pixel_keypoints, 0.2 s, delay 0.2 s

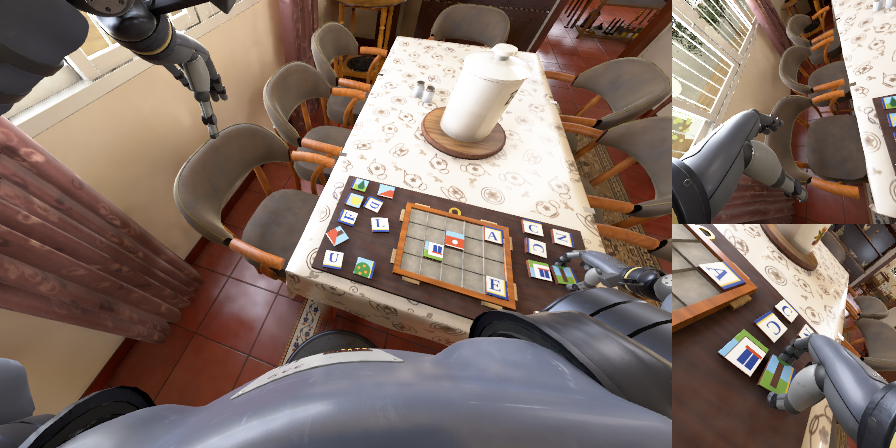R 666 146 646, 0 54 84, 14 -83 53, 51, tips 15 13 124, 24 79 125, 7 79 125, -10 40 63, -21 39 56. L -216 -204 404, 0 54 84, 18 83 -53, 96, tips 15 12 123, 21 -106 124, 4 -106 125, -13 -107 122, -28 -104 102. Base. Camera 652, 0 -54 -84

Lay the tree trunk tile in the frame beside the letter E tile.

R773546491735587499727559487t501509499i500495500m500494499r500500496l500501497 L341203500 B500500500
